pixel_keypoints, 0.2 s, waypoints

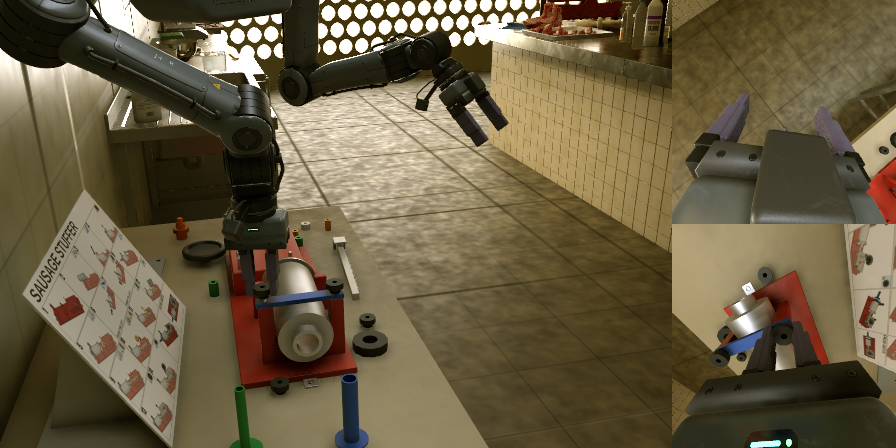R -118 99 1095, 5 93 37, -100 2 7, 27. L 321 -194 1424, 59 80 -1, -57 41 -71, 94. Base. Camera 643, -4 -93 -37

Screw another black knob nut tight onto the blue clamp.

R419487504436591505415592504 L618291501 B500500500
